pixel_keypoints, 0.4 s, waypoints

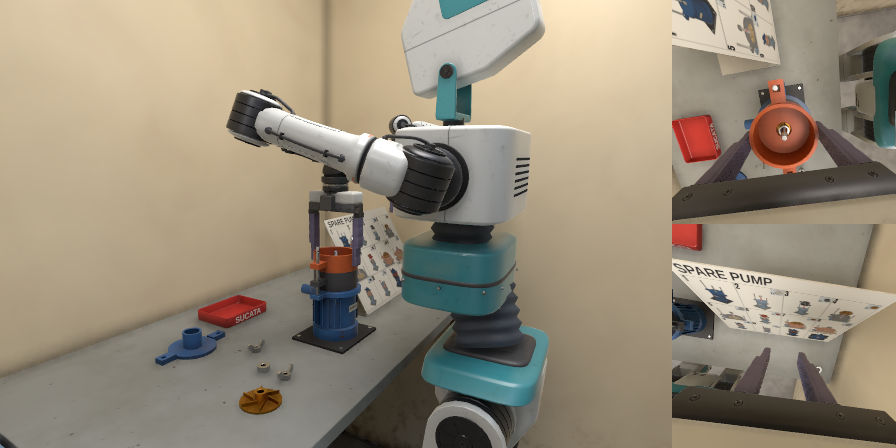R 197 -52 1371, -1 99 16, 52 -13 84, 50. L -2 84 1065, 0 99 16, 84 9 -53, 110. Base. Camera 457, 1 -99 -16

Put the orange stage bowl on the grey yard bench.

R561418500556476500564473500 L498461496519538499478529494 B500500500
